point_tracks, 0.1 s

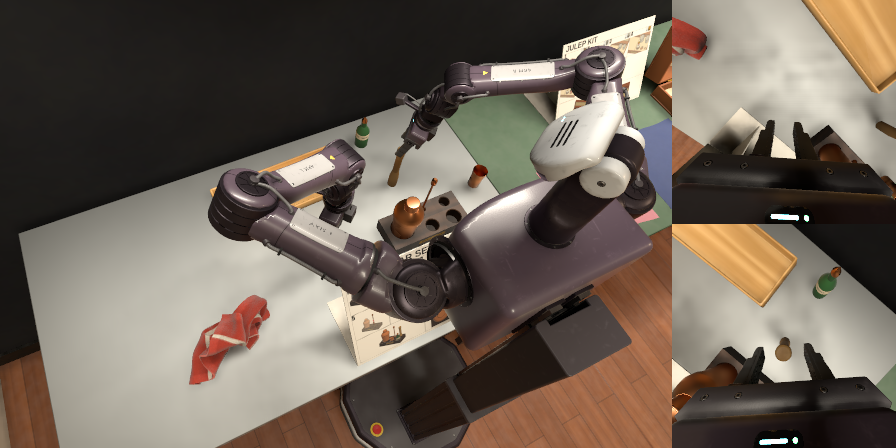R 192 -229 1341, -34 35 87, 33 -82 46, 56. L -2 7 1200, -5 47 88, 41 -80 45, 26. Base. Camera 1260, 6 -47 -88
0: (423.2, 120.7, 1.237)
1: (398.4, 153.3, 1.323)
2: (405.4, 133.7, 1.359)
10: (336.3, 201.6, 1.094)
11: (337.7, 218.6, 1.210)
12: (330.4, 232.9, 1.189)
base: (0.000, 0.000, 0.000)

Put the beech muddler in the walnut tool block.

0: (423.4, 120.6, 1.237)
1: (398.6, 153.2, 1.324)
2: (405.6, 133.6, 1.359)
10: (334.9, 202.7, 1.094)
11: (335.6, 219.6, 1.210)
12: (328.3, 233.9, 1.189)
